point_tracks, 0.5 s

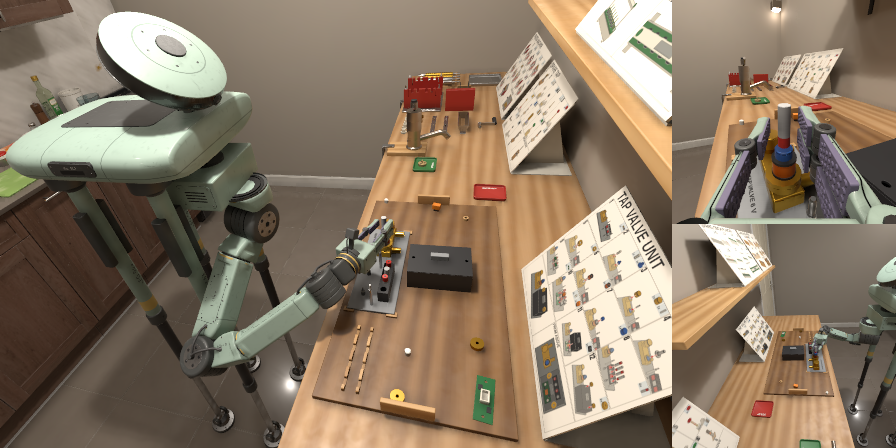R 119 10 981, 58 -55 60, 81 27 -53, 30. Base. Camera 727, -12 -79 -60
0: (355.3, 253.9, 0.908)
1: (372.1, 224.1, 0.994)
2: (388.6, 229.4, 0.967)
base: (0.000, 0.000, 0.000)

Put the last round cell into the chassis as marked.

0: (355.6, 245.3, 0.893)
1: (372.0, 221.6, 0.989)
2: (388.7, 226.8, 0.964)
